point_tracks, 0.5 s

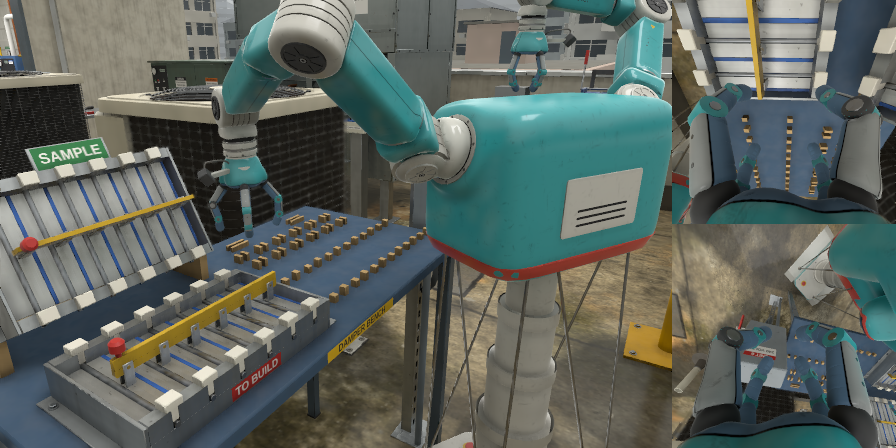R 468 -342 1203, 1 94 34, -90 15 -40, 40, tips 0 -27 123, 26 0 123, 0 26 123, -26 0 123. L -166 -4 915, 4 94 33, -98 10 -17, 89, tips 0 51 123, 52 0 123, 0 -52 123, -51 0 123. Base. Camera 488, -1 -94 -34
0: (529.9, 33.4, 1.162)
1: (532.5, 84.8, 1.215)
2: (514.6, 85.8, 1.191)
3: (0.000, -0.027, 0.123)
4: (0.026, 0.000, 0.123)
5: (0.000, 0.026, 0.123)
6: (-0.026, 0.000, 0.123)
10: (240.3, 158.3, 0.876)
11: (217.6, 224.2, 0.906)
12: (276.2, 218.2, 0.924)
13: (0.000, 0.051, 0.123)
14: (0.052, 0.000, 0.123)
15: (0.000, -0.052, 0.123)
16: (-0.051, 0.000, 0.123)
base: (0.000, 0.000, 0.000)

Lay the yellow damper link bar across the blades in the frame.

0: (529.9, 33.4, 1.162)
1: (532.6, 84.8, 1.215)
2: (514.6, 85.8, 1.190)
4: (0.027, 0.000, 0.123)
5: (0.000, 0.027, 0.123)
6: (-0.027, 0.000, 0.123)
10: (241.8, 156.5, 0.881)
11: (219.5, 222.1, 0.912)
12: (277.8, 215.8, 0.930)
16: (-0.052, 0.000, 0.123)
